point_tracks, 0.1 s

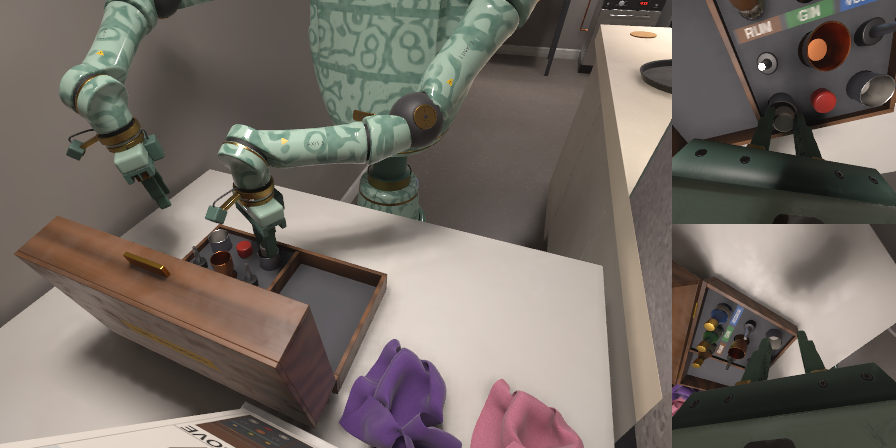R -337 -55 740, 20 71 68, -38 -58 72, 37. L -137 43 750, 4 76 65, -60 -50 62, 27. Base. Camera 584, -5 -77 -64
0: (126.2, 142.1, 0.659)
1: (162.6, 202.4, 0.720)
2: (161.0, 187.1, 0.761)
10: (255.2, 195.6, 0.672)
11: (260.0, 238.5, 0.764)
12: (271.6, 251.2, 0.735)
base: (0.000, 0.000, 0.000)

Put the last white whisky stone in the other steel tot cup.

0: (126.3, 142.1, 0.659)
1: (162.6, 202.4, 0.720)
2: (161.0, 187.1, 0.760)
10: (255.0, 195.5, 0.672)
11: (258.0, 236.5, 0.769)
12: (273.3, 253.3, 0.730)
